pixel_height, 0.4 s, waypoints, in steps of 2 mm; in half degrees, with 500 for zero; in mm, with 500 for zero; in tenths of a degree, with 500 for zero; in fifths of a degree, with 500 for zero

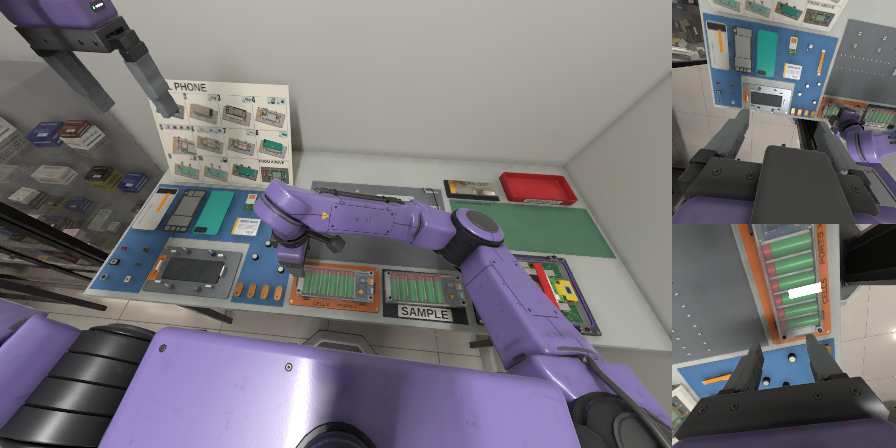R -81 496 212, 0 100 0, -13 0 -99, 60. L -300 186 327, 0 100 0, 99 0 -12, 94. Base. Head 7 58. Camera 1384, 0 85 53, 100 0 0

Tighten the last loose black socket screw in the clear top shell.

R324256465500500500500 L132102599 B501500500
